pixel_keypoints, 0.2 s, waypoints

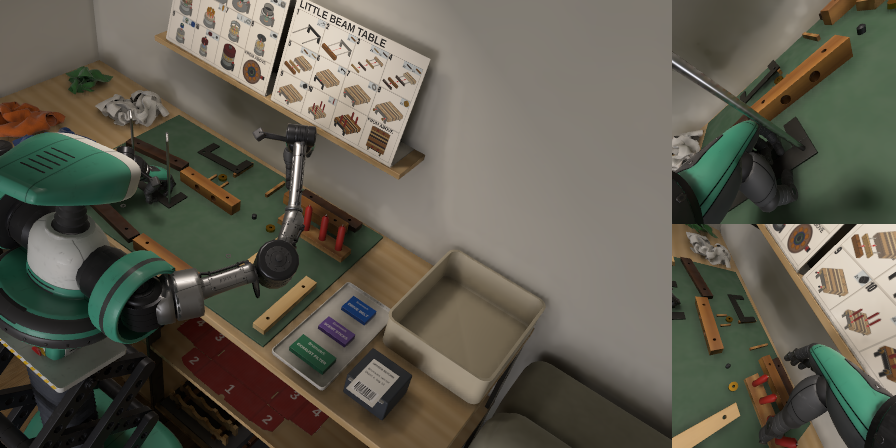R -123 -143 1838, -13 73 67, 2 -67 74, 96, tips 15 -12 123, 21 106 124, 4 106 125, -13 107 122, -28 104 102. L -534 -77 2073, -13 72 68, -61 48 -63, 13, tips 17 -26 108, 17 -64 109, 6 -44 63, -10 -41 57, -22 -41 52. Base. Camera 2232, 14 -73 -67

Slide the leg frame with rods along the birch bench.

R458366499452440500455401499t500500500i500500500m500500500r500500500l500500500 L324424491323472493328467489t502480489i506525483m500500500r499499499l500500500 B500500500
